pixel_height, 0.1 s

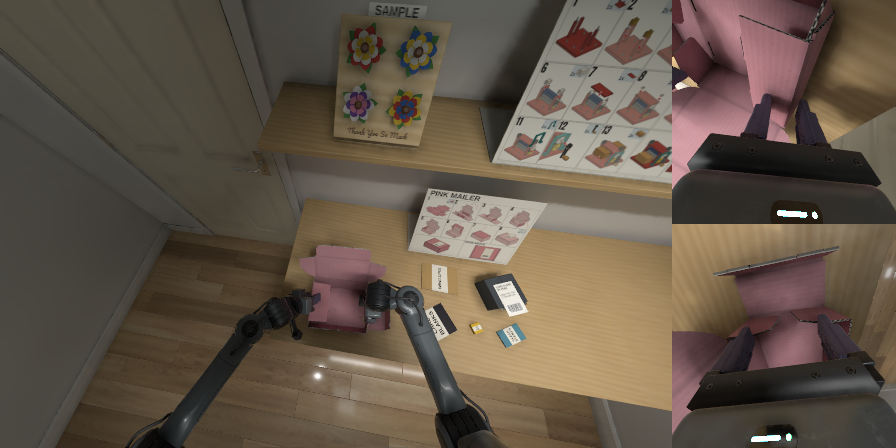R 120 860 104, 0 100 0, -9 0 -100, 89. L -87 863 136, 38 85 36, -93 36 13, 36. Base. Head 0 63. Camera 945, 0 89 45, 100 0 0

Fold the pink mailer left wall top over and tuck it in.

R368306078500500500463 L312296080500500501499
